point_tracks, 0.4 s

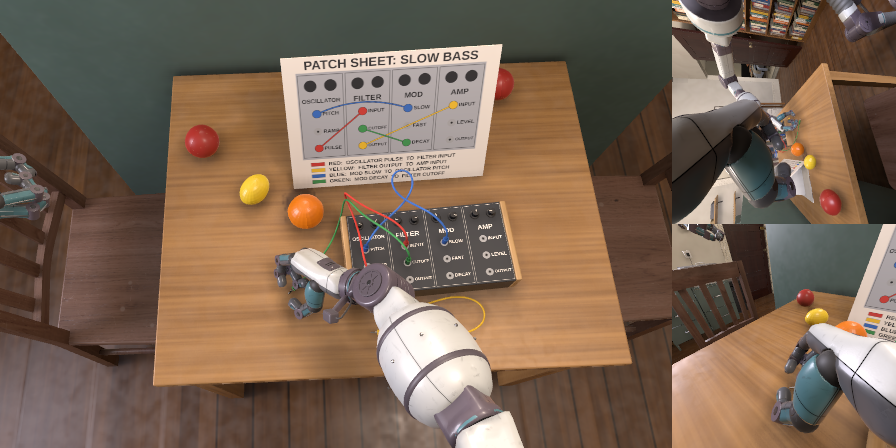R -99 143 1149, -51 53 68, -46 -83 31, 14, tips 24 34 133, 26 83 136, 9 54 92. L -514 -76 995, 60 -23 77, -63 -73 27, 12, tips 24 -35 133, 26 -81 135, 9 -55 93. Base. Camera 1154, 0 -35 -94
0: (314.7, 265.1, 1.067)
1: (289.6, 301.1, 1.143)
2: (282.3, 286.4, 1.154)
3: (0.024, 0.034, 0.133)
4: (0.026, 0.083, 0.136)
5: (0.009, 0.054, 0.092)
10: (-34.2, 192.0, 0.903)
11: (36.6, 173.0, 0.999)
12: (45.5, 185.9, 0.991)
13: (0.024, -0.035, 0.133)
14: (0.026, -0.081, 0.135)
15: (0.009, -0.055, 0.093)
base: (0.000, 0.000, 0.000)

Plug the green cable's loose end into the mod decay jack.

0: (328.8, 258.7, 1.065)
1: (306.9, 291.4, 1.151)
2: (300.7, 276.4, 1.162)
3: (0.024, 0.034, 0.134)
4: (0.025, 0.082, 0.136)
5: (0.009, 0.054, 0.093)
10: (-34.6, 192.2, 0.902)
11: (36.3, 173.1, 0.999)
12: (45.2, 186.0, 0.990)
